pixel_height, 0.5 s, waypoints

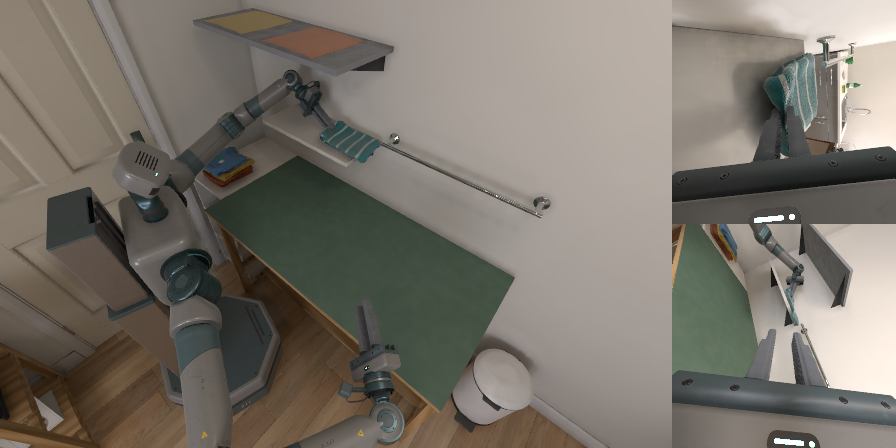R 83 725 378, -12 -4 99, 50 -86 3, 26. L -11 649 1167, 64 53 -56, 40 -85 -35, 10. Base. Camera 995, 1 73 68, 100 -2 0

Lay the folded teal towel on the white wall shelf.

R362307270 L317121342500500500497 B500500500
